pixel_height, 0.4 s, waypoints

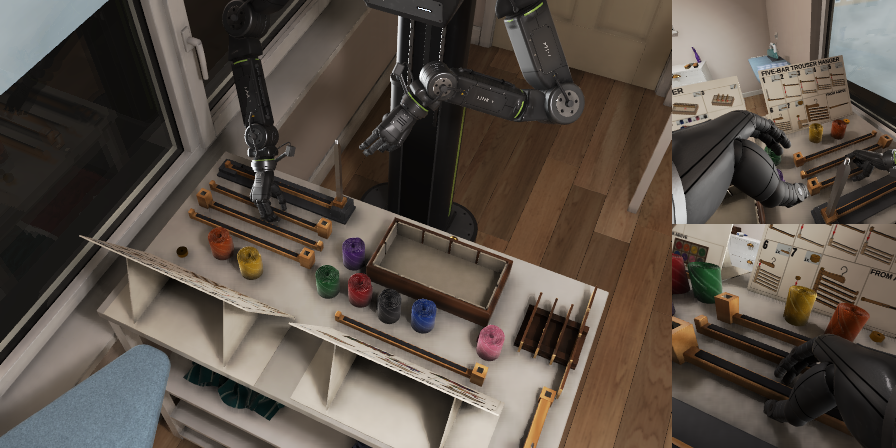R -199 1449 1159, 41 88 -23, -47 -1 -88, 27, tips 13 20 105, 20 59 106, 6 59 105, -9 34 56, -18 33 50. L 36 1155 1125, -51 82 26, 46 1 89, 42, tips 13 -12 104, 20 -67 105, 5 -67 105, -8 -34 56, -18 -33 50. Base. Camera 1463, -3 79 61, 100 4 0

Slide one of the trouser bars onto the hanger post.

R278212013500500500486t500506500i500490500m499493501r500500500l500500499 L369139308500500500499t500500500i500500500m500500500r500500500l499500500 B500500500
